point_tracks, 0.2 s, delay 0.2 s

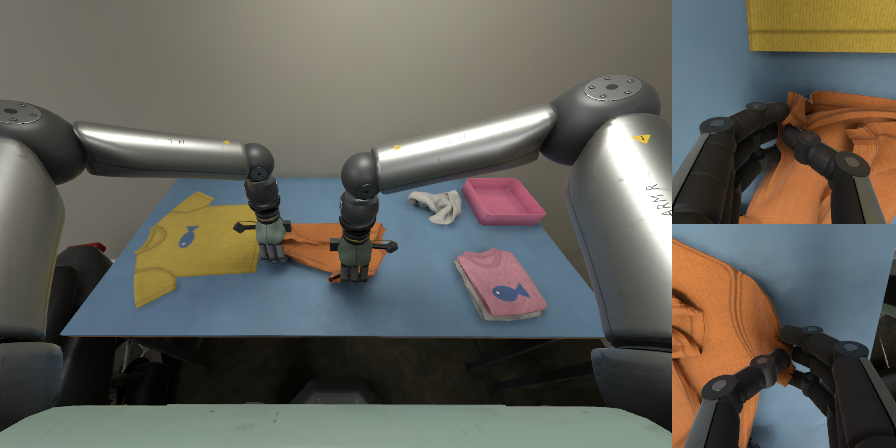R 43 130 596, 0 71 70, 0 70 -71, 0, tips 0 -4 142, 23 6 144, 0 14 147, -23 5 144. L -174 94 674, 0 76 65, 0 -65 76, 0, tips 0 7 142, 23 -5 144, 0 -11 146, -23 -4 144. Base. Head 0 49. Camera 603, 0 -66 -75
0: (354.1, 242.6, 0.511)
1: (351.0, 268.8, 0.603)
2: (351.4, 275.2, 0.588)
3: (0.000, -0.004, 0.142)
4: (0.023, 0.006, 0.144)
5: (0.000, 0.014, 0.147)
6: (-0.023, 0.005, 0.144)
10: (269.6, 224.1, 0.596)
11: (277.7, 251.6, 0.682)
12: (276.4, 256.7, 0.667)
13: (0.000, 0.007, 0.142)
14: (0.023, -0.005, 0.144)
15: (0.000, -0.011, 0.146)
16: (-0.023, -0.004, 0.144)
base: (0.000, 0.000, 0.000)
head: (0.002, 0.849)

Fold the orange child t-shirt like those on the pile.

0: (354.5, 222.0, 0.527)
1: (351.6, 252.4, 0.614)
2: (352.0, 258.1, 0.599)
3: (0.000, 0.003, 0.139)
4: (0.023, 0.005, 0.144)
5: (0.000, 0.004, 0.144)
6: (-0.023, 0.004, 0.144)
10: (270.7, 217.7, 0.608)
11: (277.7, 248.8, 0.684)
12: (276.3, 253.2, 0.668)
13: (0.000, 0.000, 0.139)
15: (0.000, -0.004, 0.144)
head: (0.005, 0.850)
